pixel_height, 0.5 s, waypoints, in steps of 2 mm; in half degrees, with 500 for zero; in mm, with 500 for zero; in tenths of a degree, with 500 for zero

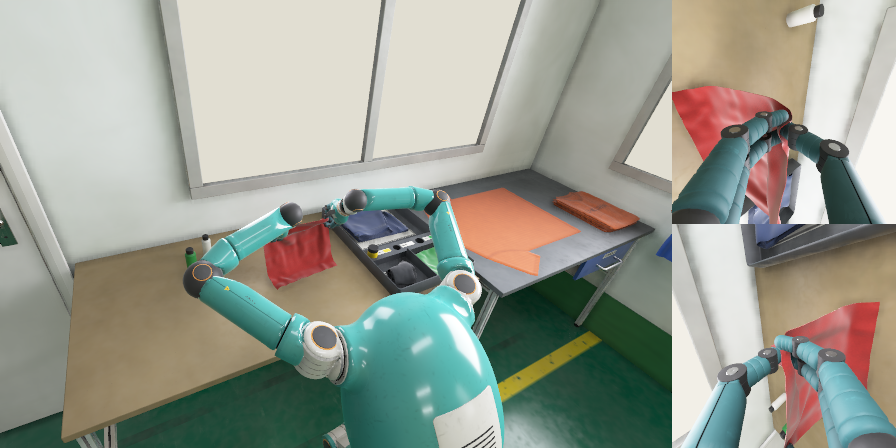R 27 727 1124, -35 72 60, 35 70 -63, 0, tips 0 -4 146, 12 -2 144, -12 6 148. L -168 726 1017, -35 71 61, -35 -70 62, 0, tips 0 2 145, 12 -3 147, -12 -3 147. Base. Camera 1727, 5 55 83, 100 -8 0

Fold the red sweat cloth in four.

R321221483496500498500t500526484i500486492m500478488 L266233484496500498500t500478485i500520488m500518490 B500500500
